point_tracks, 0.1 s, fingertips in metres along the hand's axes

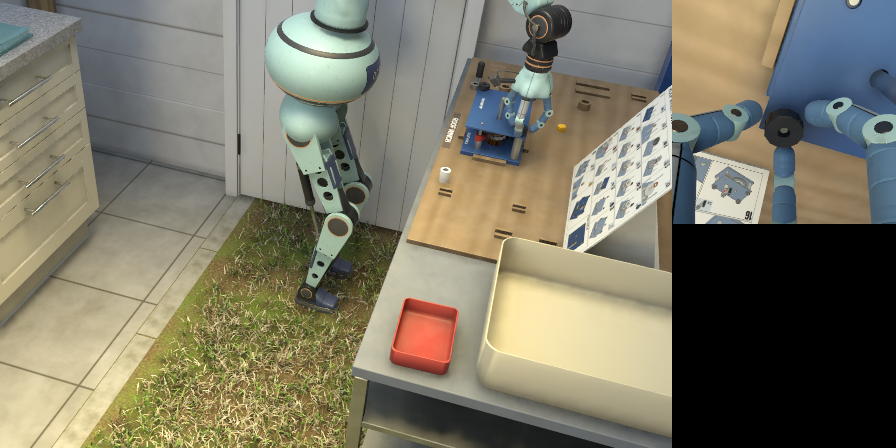R 438 -230 1728, -8 80 59, 45 -50 74, 37, tips 0 -27 146, 23 13 146, -23 13 147. Base. Camera 1755, 8 -80 -59
0: (533.1, 78.8, 1.656)
1: (517.6, 130.5, 1.706)
2: (523.9, 120.7, 1.749)
3 thumb: (0.000, -0.027, 0.146)
4 index: (0.023, 0.013, 0.146)
5 middle: (-0.023, 0.013, 0.147)
base: (0.000, 0.000, 0.000)

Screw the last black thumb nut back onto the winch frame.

0: (533.2, 78.8, 1.657)
1: (517.8, 130.3, 1.707)
2: (523.9, 120.8, 1.748)
3 thumb: (0.000, -0.025, 0.146)
4 index: (0.021, 0.012, 0.146)
5 middle: (-0.021, 0.012, 0.147)
